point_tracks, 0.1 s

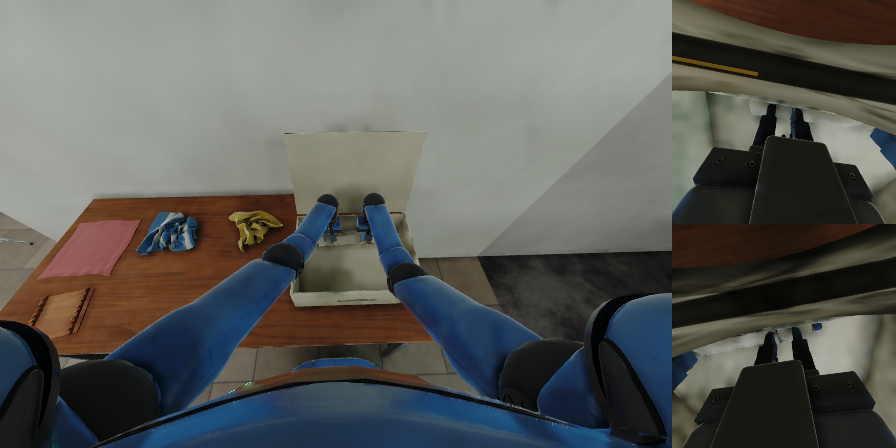R 133 54 971, 0 57 82, 100 -3 2, 24. L -29 59 968, 0 57 82, 100 -3 2, 24. Base. Camera 863, 0 -60 -80
0: (369.1, 219.4, 0.873)
1: (360.6, 235.6, 0.971)
2: (370.8, 235.3, 0.972)
10: (327.3, 220.5, 0.870)
11: (333.3, 236.5, 0.969)
12: (323.2, 236.8, 0.968)
base: (0.000, 0.000, 0.000)

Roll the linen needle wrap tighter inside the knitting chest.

0: (369.0, 220.3, 0.876)
1: (360.5, 236.3, 0.975)
2: (370.7, 236.0, 0.976)
10: (327.4, 221.3, 0.873)
11: (333.3, 237.1, 0.972)
12: (323.2, 237.4, 0.971)
